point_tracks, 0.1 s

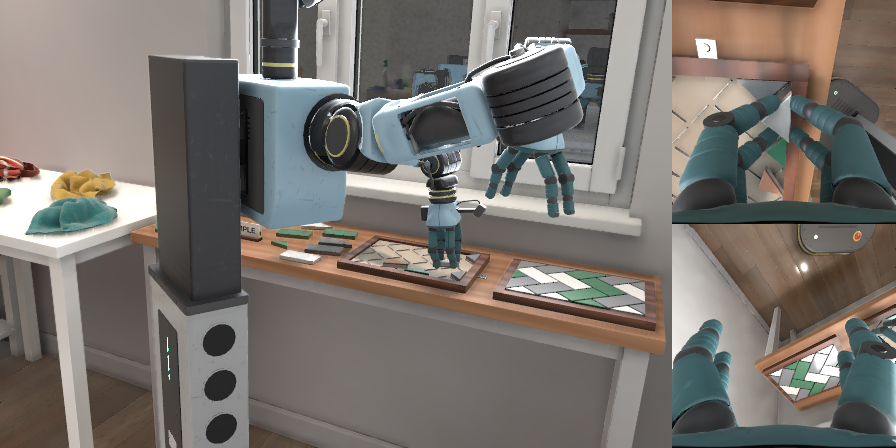R 317 -42 996, -3 96 28, -53 -26 81, 112, tips 19 -66 131, 19 66 131, -19 66 131, -19 -66 131. L 244 80 1336, 10 97 22, -40 24 -89, 7, tips 19 12 130, 19 -11 131, -19 -13 131, -19 12 131. Base. Camera 506, 3 -96 -28
0: (536.4, 124.3, 0.962)
1: (560.5, 206.8, 0.942)
2: (497.4, 189.1, 1.049)
3: (0.019, -0.066, 0.131)
4: (0.019, 0.066, 0.131)
5: (-0.019, 0.066, 0.131)
6: (-0.019, -0.066, 0.131)
10: (442.2, 206.3, 1.309)
11: (444.2, 261.2, 1.323)
12: (447.1, 257.6, 1.348)
13: (0.019, 0.012, 0.130)
14: (0.019, -0.011, 0.131)
15: (-0.019, -0.013, 0.131)
16: (-0.019, 0.012, 0.131)
base: (0.000, 0.000, 0.000)

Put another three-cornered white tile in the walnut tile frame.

0: (536.1, 124.2, 0.962)
1: (560.2, 206.7, 0.943)
2: (497.2, 189.0, 1.049)
10: (443.4, 206.7, 1.308)
11: (446.0, 261.2, 1.325)
12: (448.4, 258.5, 1.343)
13: (0.018, 0.005, 0.127)
14: (0.019, 0.000, 0.126)
15: (-0.019, 0.000, 0.125)
16: (-0.019, 0.000, 0.126)
